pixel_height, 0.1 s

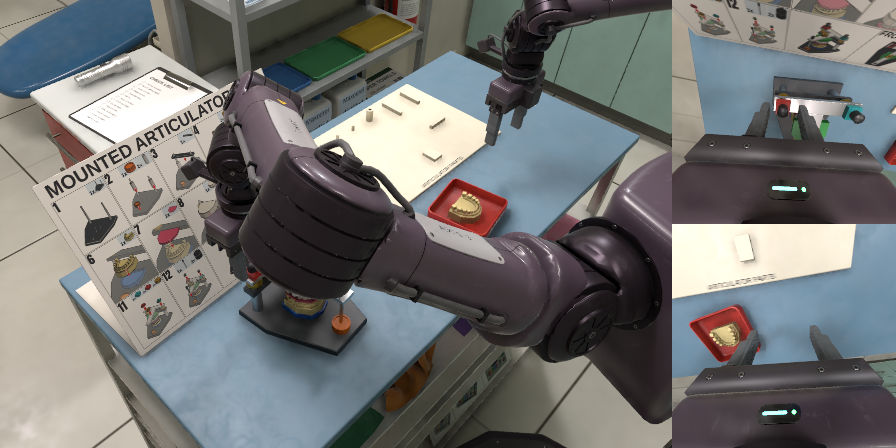R 339 674 918, 0 100 0, 75 0 67, 73. L -117 661 561, 0 100 0, 61 0 79, 40. Base. Camera 791, 1 72 70, 100 -1 0

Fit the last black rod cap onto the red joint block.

R503129117 L251261132500500500500 B500500500
